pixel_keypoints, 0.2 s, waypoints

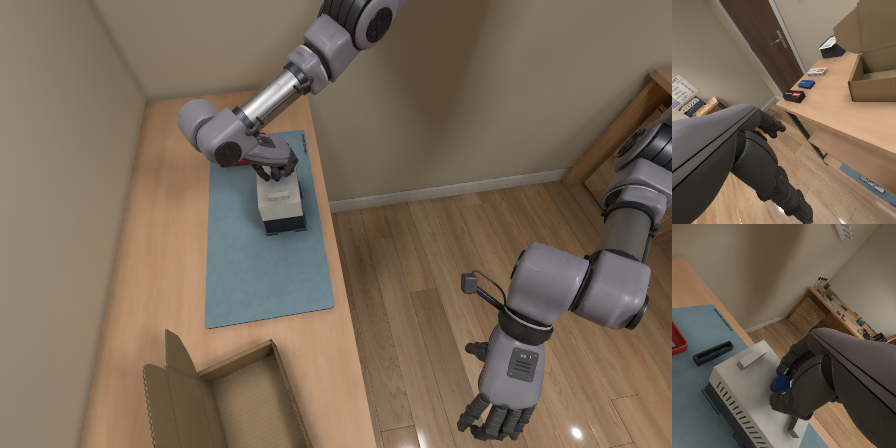R -141 -119 776, 0 53 85, 88 -41 25, 26, tips 15 26 124, 22 67 125, 5 68 126, -11 40 66, -27 37 60. L 213 256 531, -9 57 82, 23 -79 57, 96, tips 15 12 123, 26 -105 124, 5 -106 125, -16 -106 122, -40 -102 103. Base. Camera 749, 0 -53 -85

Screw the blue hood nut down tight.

R429364501430427501447418499t500505500i500496500m500494500r500500499l500500499 L671715500 B500500500
